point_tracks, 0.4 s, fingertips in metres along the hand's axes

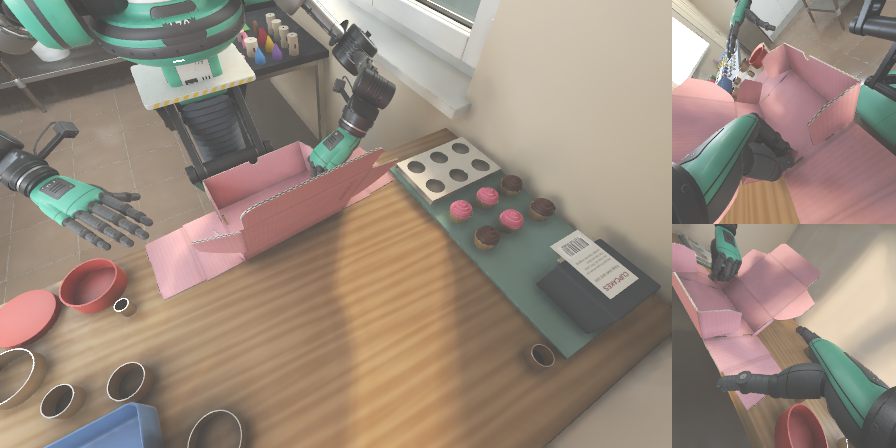R -394 13 567, 34 67 66, 85 9 -52, 96, tips 87 1 102, 27 145 95, 5 153 102, -17 145 97, -38 123 85. L -16 -90 683, 7 65 75, 87 -40 28, 0, tips 16 -39 124, 21 -51 126, 4 -50 123, -12 -49 121, -26 -48 109. Base. Camera 1397, 0 -59 -81
0: (66.3, 181.2, 0.487)
1: (111.4, 226.6, 0.597)
2: (141.1, 233.1, 0.537)
3 thumb: (0.087, 0.001, 0.102)
4 index: (0.027, 0.145, 0.095)
5 middle: (0.005, 0.153, 0.102)
6 ring: (-0.017, 0.145, 0.097)
7 little: (-0.038, 0.123, 0.085)
10: (323.0, 137.5, 0.593)
11: (331.9, 181.8, 0.686)
12: (324.2, 185.1, 0.681)
13 thumb: (0.016, -0.039, 0.124)
14 index: (0.021, -0.051, 0.126)
15 middle: (0.004, -0.050, 0.123)
16 ring: (-0.012, -0.049, 0.121)
17 little: (-0.026, -0.048, 0.109)
base: (0.000, 0.000, 0.000)

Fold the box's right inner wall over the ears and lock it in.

0: (66.7, 182.0, 0.487)
1: (111.7, 227.2, 0.597)
2: (141.5, 233.9, 0.536)
3 thumb: (0.093, 0.002, 0.096)
4 index: (0.027, 0.143, 0.097)
7 little: (-0.038, 0.122, 0.086)
10: (317.1, 141.8, 0.593)
11: (326.6, 185.2, 0.687)
12: (318.9, 188.5, 0.681)
13 thumb: (0.020, -0.076, 0.105)
14 index: (0.018, -0.027, 0.114)
15 middle: (0.004, -0.044, 0.120)
16 ring: (-0.011, -0.044, 0.119)
17 little: (-0.027, -0.048, 0.109)
base: (0.003, 0.015, 0.000)
